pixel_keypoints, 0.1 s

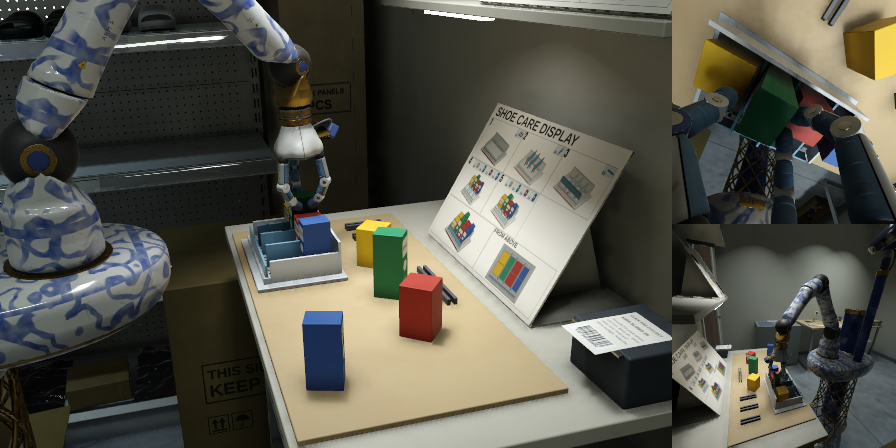R -61 -43 1273, 8 93 36, 27 33 -91, 41, tips 0 -56 146, 13 7 146, -12 7 146. Base. Camera 1388, -4 -94 -35

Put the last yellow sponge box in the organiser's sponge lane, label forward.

R461371499463456501471471497t500496499i500500500m499501501 B500500500
